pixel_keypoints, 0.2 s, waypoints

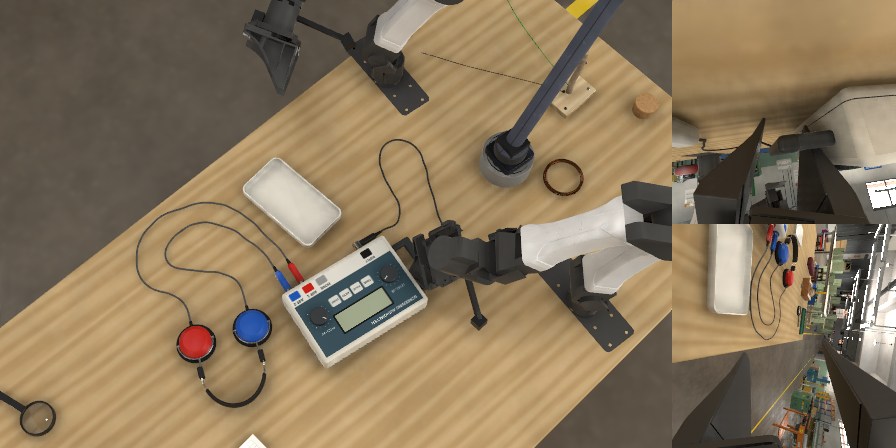R -98 -252 1652, -34 94 -3, 5 -1 -100, 75. L 158 85 1667, -54 -15 83, -80 37 -46, 38. Camera 1590, 0 -39 -92

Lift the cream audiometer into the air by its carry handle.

R468202500 L626586501578571505590562496
